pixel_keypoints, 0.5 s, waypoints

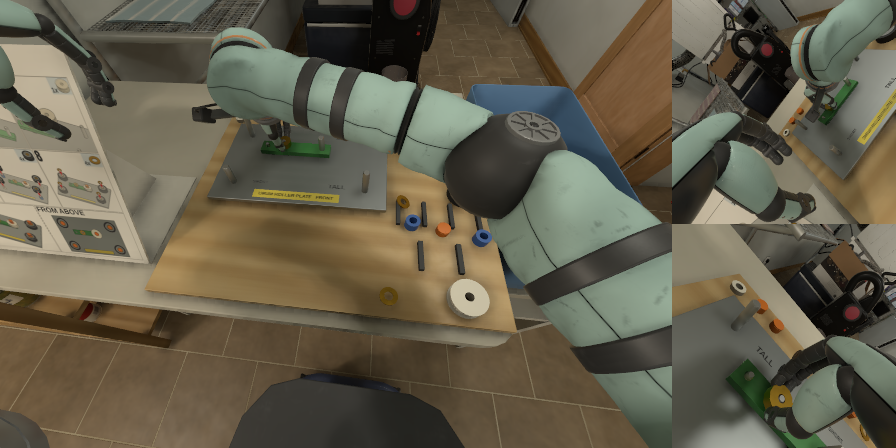R -107 -162 496, 3 52 85, 6 -85 52, 18, tips 8 25 103, 18 53 104, 5 58 105. L -254 -112 253, 3 52 85, -29 82 -49, 42, tips 12 -12 104, 17 -66 105, 3 -67 105. Base. Head 7 42. Camera 392, -3 -52 -85

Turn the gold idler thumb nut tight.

R429282498444380508448369490t510524490i499487495m500486495 L105101498219362494271302503t500500500i500501500 B500500500
